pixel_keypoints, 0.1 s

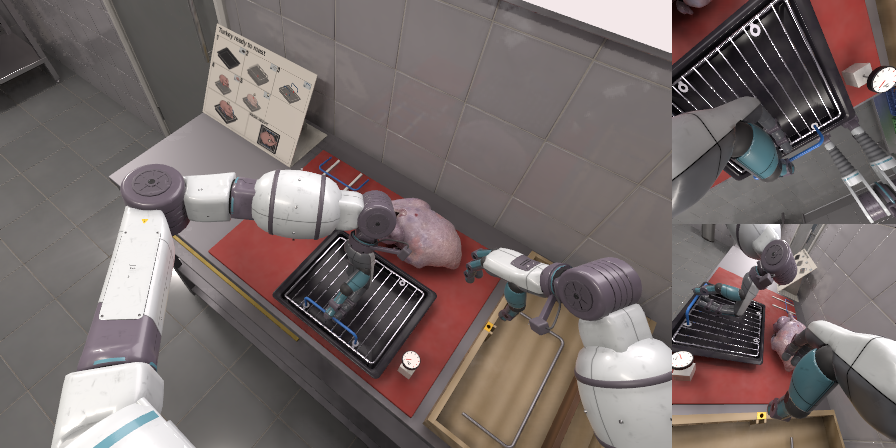R 320 146 847, -1 56 83, -48 -73 49, 77, tips 21 9 153, 30 107 155, 6 107 154. L -4 203 934, -58 80 -13, -20 -30 -93, 12, tips 20 -34 155, 30 -68 154, 6 -65 152. Base. Camera 986, 1 -56 -83

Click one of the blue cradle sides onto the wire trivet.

R672561501668632499635573503t500500500i500500500m500500500 L527564496495627493499629500t502495498i499491500m499485502 B500500500
